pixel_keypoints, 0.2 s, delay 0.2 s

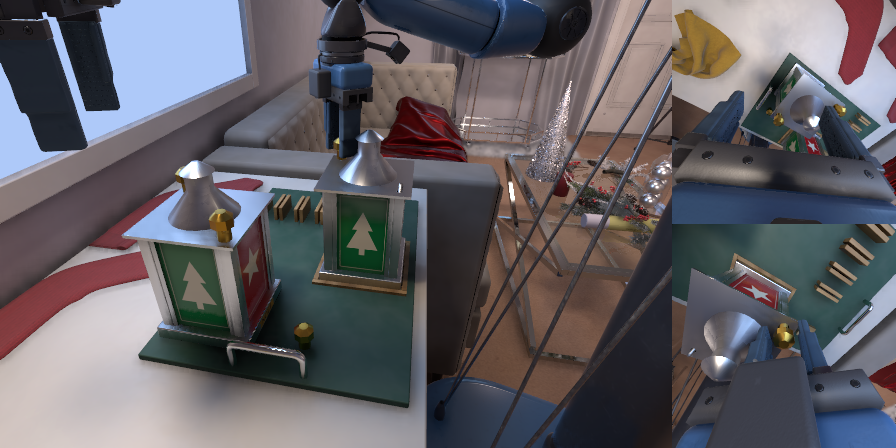R 9 -125 605, 0 86 51, -47 -45 76, 36. L -209 -92 316, -3 85 53, -23 -52 82, 94. Base. Camera 1179, 0 -86 -51

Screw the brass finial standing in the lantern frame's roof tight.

R505259500522381528487379473 L190102500 B500500500
